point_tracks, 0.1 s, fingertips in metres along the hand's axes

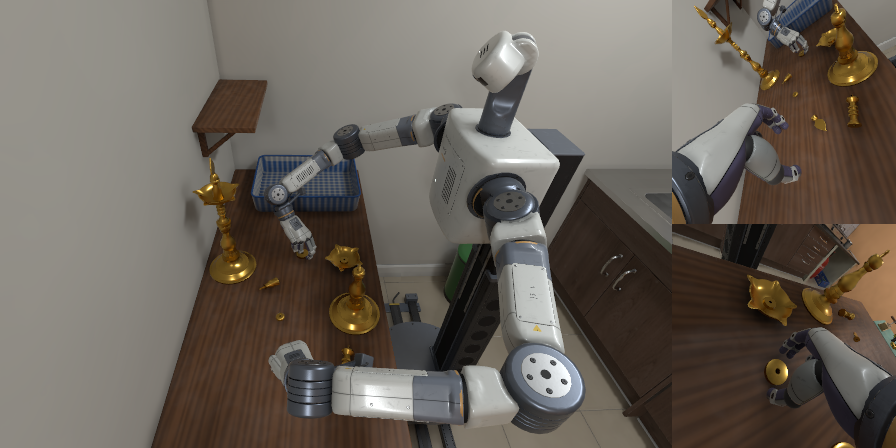R -121 92 1274, -4 76 64, 75 45 -49, 60, tips 15 9 124, 24 84 125, 6 84 125, -10 40 66, -21 39 59. L -74 319 742, -5 74 67, 38 64 -67, 62, tips 15 -8 124, 24 -85 125, 6 -85 126, -10 -40 66, -22 -40 59. Base. Camera 1721, 4 -76 -64
0: (300.5, 223.0, 1.197)
1: (293.4, 243.4, 1.294)
2: (309.0, 254.3, 1.255)
3 thumb: (0.015, 0.009, 0.124)
4 index: (0.024, 0.084, 0.125)
5 middle: (0.006, 0.084, 0.125)
6 ring: (-0.010, 0.040, 0.066)
7 little: (-0.021, 0.039, 0.059)
10: (298.6, 347.5, 0.661)
11: (305.9, 395.7, 0.714)
12: (293.5, 359.0, 0.769)
13 thumb: (0.015, -0.008, 0.124)
14 index: (0.024, -0.085, 0.125)
15 middle: (0.006, -0.085, 0.126)
16 ring: (-0.010, -0.040, 0.066)
17 little: (-0.022, -0.040, 0.059)
base: (0.000, 0.000, 0.000)

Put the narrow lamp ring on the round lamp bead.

0: (300.5, 224.4, 1.201)
1: (293.4, 244.5, 1.298)
2: (309.1, 255.5, 1.259)
7 little: (-0.021, 0.040, 0.059)
10: (298.6, 347.5, 0.661)
11: (305.8, 395.7, 0.714)
12: (293.5, 359.1, 0.769)
14 index: (0.024, -0.086, 0.125)
17 little: (-0.021, -0.040, 0.059)
